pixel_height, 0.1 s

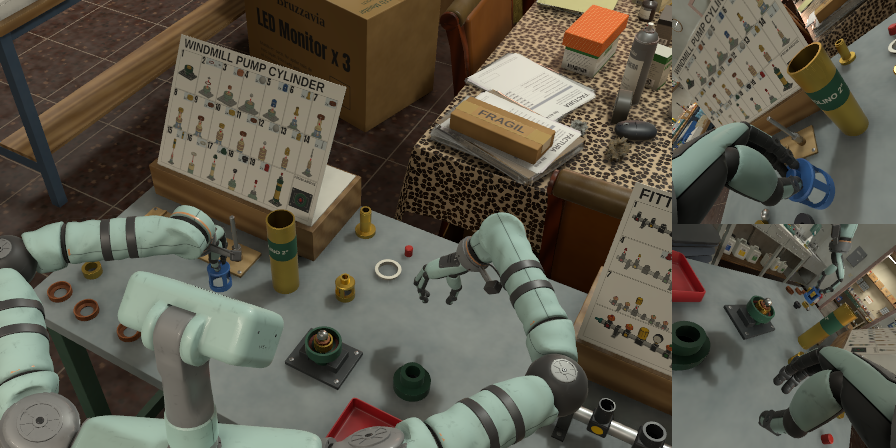R 177 1103 948, 0 100 0, -96 0 26, 31, tips 13 18 105, 20 61 106, 5 61 106. L -241 1064 1008, 0 100 0, -7 0 -100, 7, tips 13 -29 104, 20 -47 105, 5 -50 105. Base. Camera 1214, -1 69 72, 100 1 0

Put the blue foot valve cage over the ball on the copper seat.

R437296111500500500501t500500500 L242271156499500500493t501488496i498506498m500506498 B500500500
